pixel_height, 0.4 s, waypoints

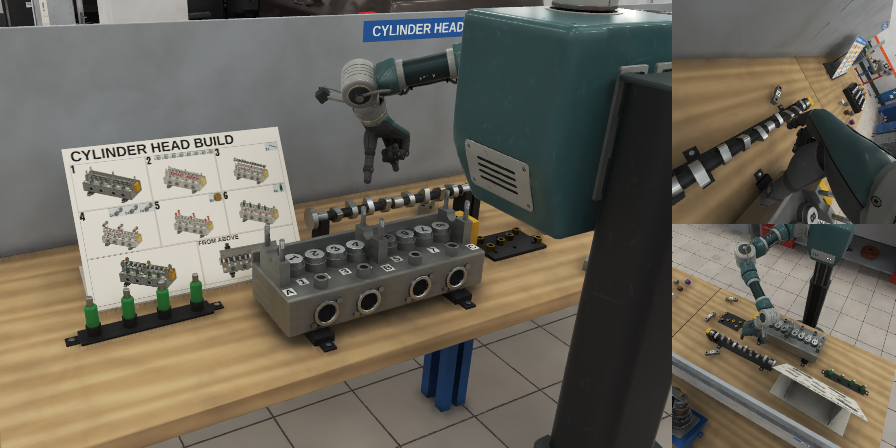R 111 463 1285, 6 99 -12, 57 6 82, 72, tips 15 -12 123, 15 105 123, 6 44 74, -10 40 66, -22 40 59. Base. Camera 640, 1 42 91, 100 -3 0

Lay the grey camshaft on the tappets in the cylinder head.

R396166168498518499500t500500500i500500500m500500501r500500500l500500500
